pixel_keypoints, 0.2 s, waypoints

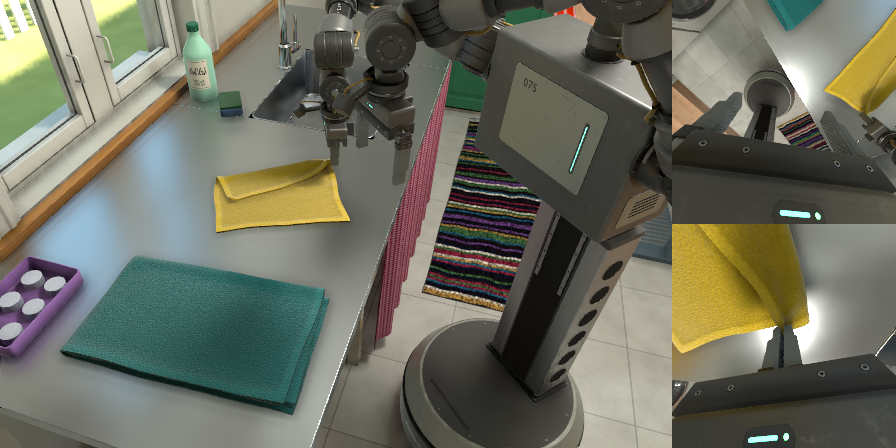R -4 -163 1338, -1 74 67, -12 -67 74, 3. L 74 -112 899, 0 74 67, -46 -60 66, 110. Camera 821, 1 -74 -67

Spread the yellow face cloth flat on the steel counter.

R496323472496390476495385472 L548305499524372499563431499
